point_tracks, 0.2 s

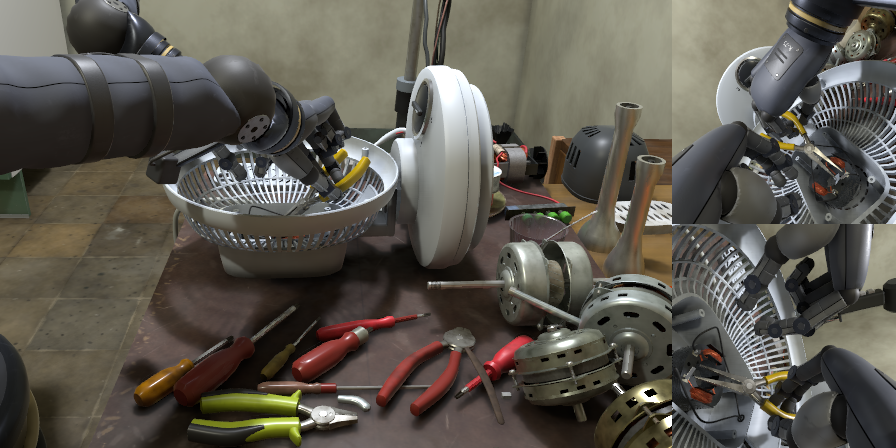R -5 -44 735, 54 61 59, -10 -64 76, 6, tips 15 36 124, 23 56 126, 7 57 125, -10 43 56, -22 42 51. L -103 -68 770, 31 85 43, -95 23 21, 12, tips 15 -34 125, 24 -60 125, 7 -60 125, -10 -40 66, -21 -40 59. Camera 396, 2 -89 -45
0: (267.0, 108.8, 0.665)
1: (331.5, 190.9, 0.726)
2: (329.3, 177.3, 0.745)
3: (0.015, 0.036, 0.124)
4: (0.023, 0.056, 0.126)
5: (0.007, 0.057, 0.125)
6: (-0.010, 0.043, 0.056)
7: (-0.022, 0.042, 0.051)
10: (208.9, 69.5, 0.718)
11: (236.2, 169.0, 0.773)
12: (260.7, 162.3, 0.766)
13: (0.015, -0.034, 0.125)
14: (0.024, -0.060, 0.125)
15: (0.007, -0.060, 0.125)
16: (-0.010, -0.040, 0.066)
17: (-0.021, -0.040, 0.059)

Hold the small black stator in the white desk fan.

0: (268.1, 107.4, 0.668)
1: (331.0, 190.5, 0.728)
2: (329.6, 180.4, 0.743)
3: (0.018, 0.055, 0.117)
4: (0.022, 0.046, 0.121)
5: (0.006, 0.048, 0.121)
6: (-0.011, 0.042, 0.056)
10: (208.5, 83.4, 0.714)
11: (234.5, 182.2, 0.771)
12: (259.4, 174.7, 0.767)
14: (0.023, -0.061, 0.125)
